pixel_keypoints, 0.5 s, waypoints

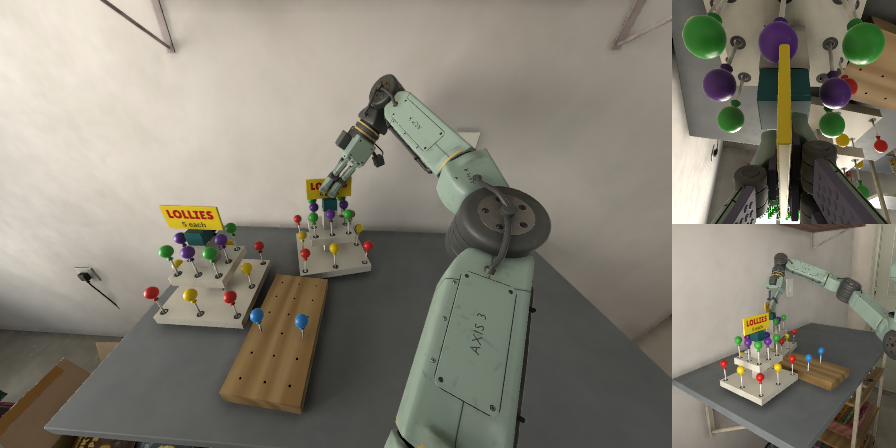R -19 -94 583, -56 75 35, 20 53 -82, 4. Base. Camera 472, 0 -84 -54

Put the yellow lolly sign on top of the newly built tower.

R519385500491440509493449490 B500500500
